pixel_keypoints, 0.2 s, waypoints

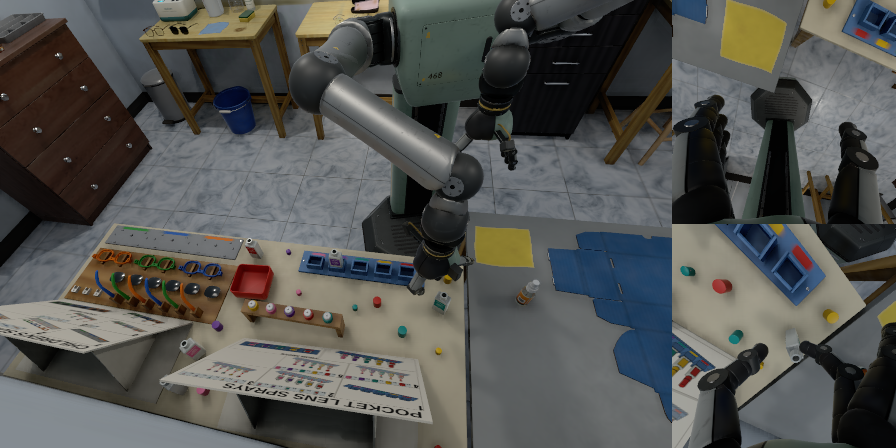R 209 130 736, 12 59 80, 80 -53 28, 36, tips 0 -28 145, 23 102 129, 0 26 146, -23 102 129. L 332 -146 777, 12 60 79, -99 12 6, 126, tips 0 76 145, 23 -74 147, 0 -74 147, -23 -74 147. Base. Camera 1557, -12 -60 -79

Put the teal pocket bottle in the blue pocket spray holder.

R616557492598607493616586493t500500500i500500500m500500500r500500500 L651345512608414511669402511
